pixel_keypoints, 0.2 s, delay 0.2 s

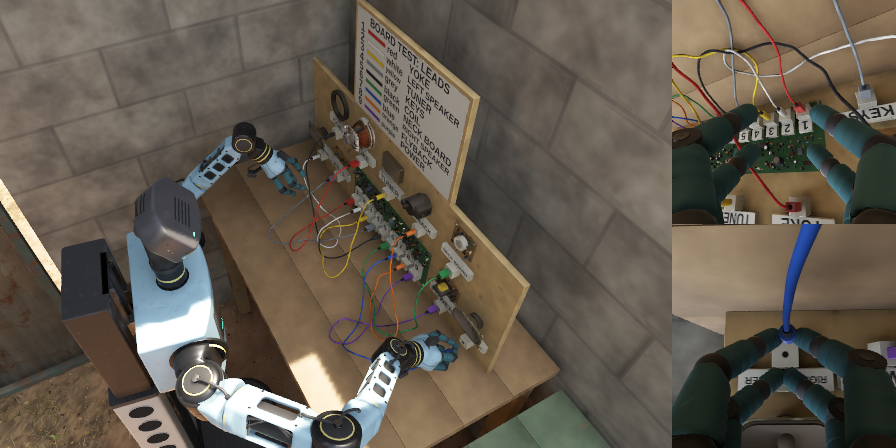R 285 318 1388, 73 8 67, -46 -67 59, 7, tips 18 -9 132, 19 15 132, -19 5 131, -19 -7 130. L -116 -122 1637, 62 52 59, 0 -75 66, 39, tips 19 28 131, 19 -28 131, -19 -28 131, -19 28 131. Base. Camera 1318, 0 -66 -75

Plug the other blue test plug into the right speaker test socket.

R586685498619684498614675495t500508497i500487495m500491496r500508496 L433403500461427502460450498t500500500i500500500m500500500r500500500 B500500500
